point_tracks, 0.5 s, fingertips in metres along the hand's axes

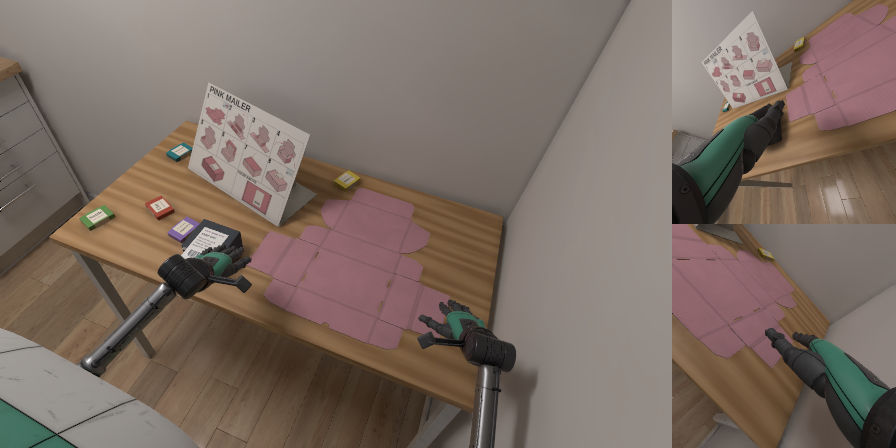R 245 267 887, -6 67 74, 13 -73 67, 43, tips 75 84 85, 26 137 104, 4 148 107, -16 138 104, -35 115 95. L -253 148 913, -6 67 74, -13 73 -67, 29, tips 56 -104 74, 27 -144 97, 5 -151 105, -17 -145 97, -40 -124 84. Base. Camera 937, 6 -67 -74
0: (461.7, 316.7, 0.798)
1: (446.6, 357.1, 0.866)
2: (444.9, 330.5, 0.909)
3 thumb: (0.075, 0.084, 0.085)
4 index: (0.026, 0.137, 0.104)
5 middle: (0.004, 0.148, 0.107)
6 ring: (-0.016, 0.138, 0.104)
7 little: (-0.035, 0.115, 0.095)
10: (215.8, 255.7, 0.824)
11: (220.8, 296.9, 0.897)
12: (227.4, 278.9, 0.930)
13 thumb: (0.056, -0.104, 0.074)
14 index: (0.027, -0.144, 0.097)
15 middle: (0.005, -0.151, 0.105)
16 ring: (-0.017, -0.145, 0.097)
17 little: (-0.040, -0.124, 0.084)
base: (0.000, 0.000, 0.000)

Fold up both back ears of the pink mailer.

0: (461.7, 316.8, 0.799)
1: (446.4, 354.2, 0.871)
2: (445.1, 333.2, 0.904)
3 thumb: (0.056, 0.104, 0.074)
4 index: (0.026, 0.143, 0.098)
5 middle: (0.005, 0.153, 0.102)
6 ring: (-0.017, 0.144, 0.098)
7 little: (-0.040, 0.122, 0.086)
10: (215.8, 255.7, 0.824)
11: (220.7, 297.2, 0.896)
12: (227.6, 278.6, 0.930)
13 thumb: (0.055, -0.104, 0.074)
14 index: (0.027, -0.146, 0.095)
15 middle: (0.005, -0.155, 0.100)
16 ring: (-0.017, -0.145, 0.098)
17 little: (-0.040, -0.125, 0.084)
base: (0.002, 0.001, -0.002)
